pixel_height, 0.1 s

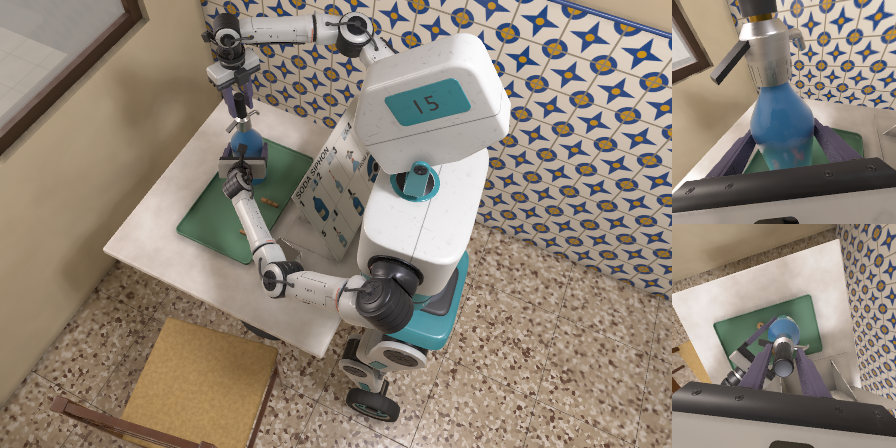R -225 1084 990, 0 100 0, 77 0 64, 44. L -225 1262 993, -2 47 88, 100 0 2, 96. Base. Camera 1403, 3 87 50, 100 -4 0

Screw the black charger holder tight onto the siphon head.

R240107319500447500500 L247146142500500500492 B500500500
